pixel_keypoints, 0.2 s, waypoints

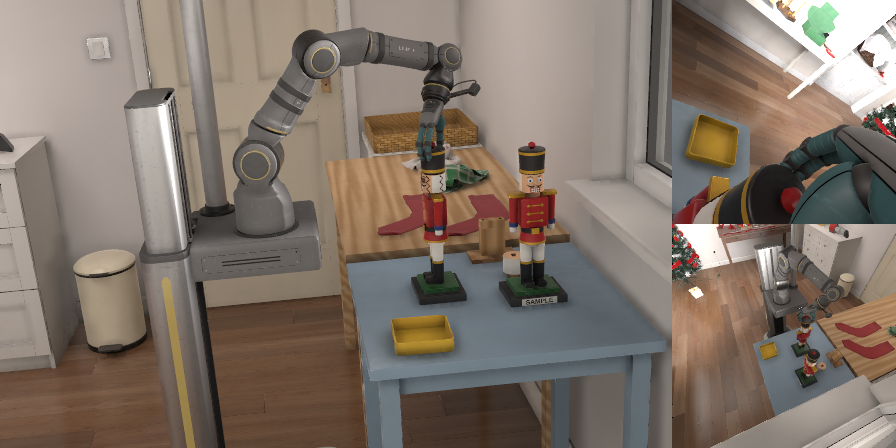R 217 -161 1921, 8 94 32, -52 31 -80, 53, tips 13 5 105, 18 71 105, 4 71 106. Base. Camera 822, -8 -94 -32

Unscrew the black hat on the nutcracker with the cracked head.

R593312500600386496590395504t501520498i500488499m500494499 B500500500
